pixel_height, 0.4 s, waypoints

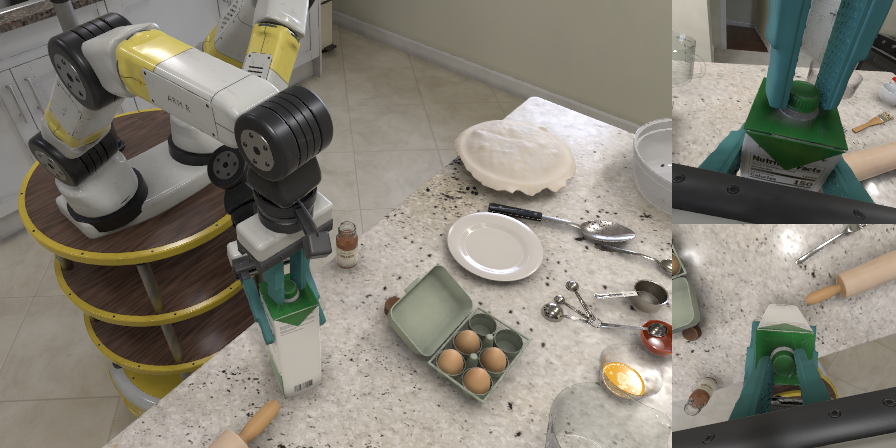R -67 561 451, -6 100 6, -75 0 -66, 26. L -61 638 439, 36 43 -83, -92 0 -40, 67. Camera 801, 0 70 71, 100 0 0

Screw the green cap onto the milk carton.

R286284241501592500490 L293325162500500500493
